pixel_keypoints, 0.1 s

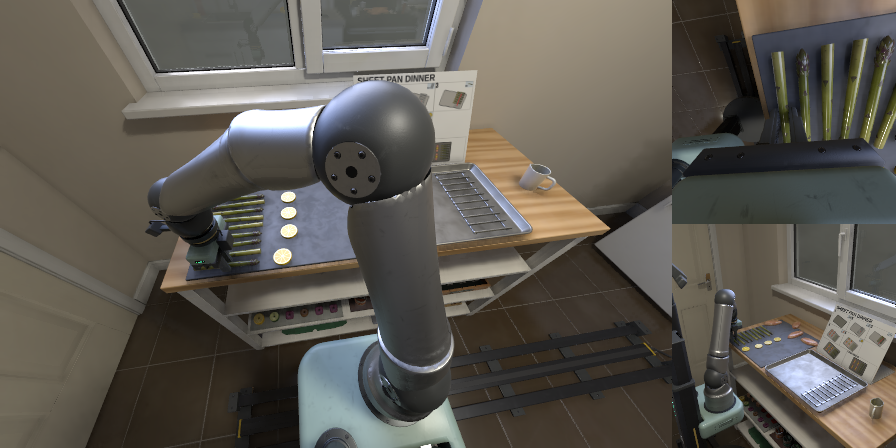R -274 98 559, 0 63 78, -10 -77 63, 13. Base. Head -8 51. Camera 518, 0 -63 -77

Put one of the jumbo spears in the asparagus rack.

R364507470387559479388545471
